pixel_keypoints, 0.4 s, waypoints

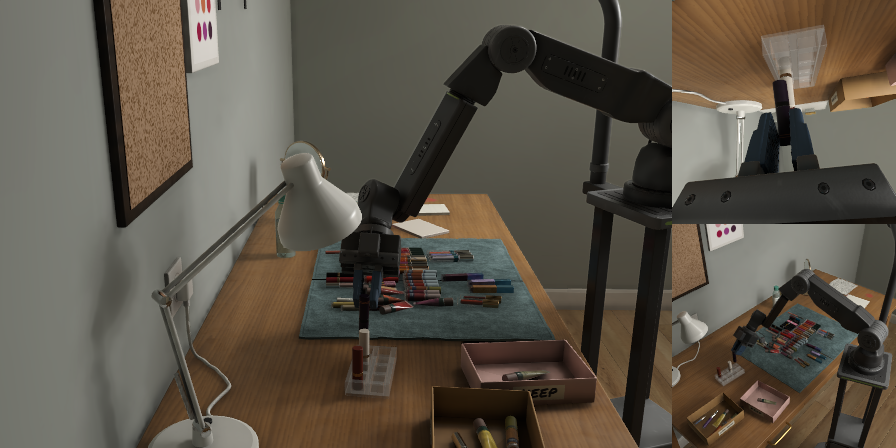R 48 118 1147, -13 88 -45, 99 7 -15, 15. Camera 1247, -1 -96 -29

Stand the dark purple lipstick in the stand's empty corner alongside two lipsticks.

R536526500521625500538626500
